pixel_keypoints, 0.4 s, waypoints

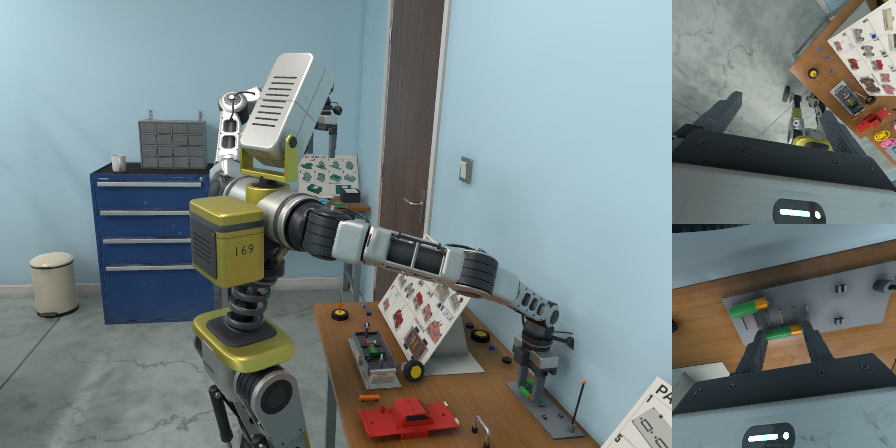R 471 405 1175, -3 96 27, 20 27 -94, 49. L -51 -236 1578, -4 96 27, 62 24 -75, 110. Base. Camera 721, 4 -96 -27

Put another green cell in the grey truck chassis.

R694641481680698478693719485 L485336500 B500500500
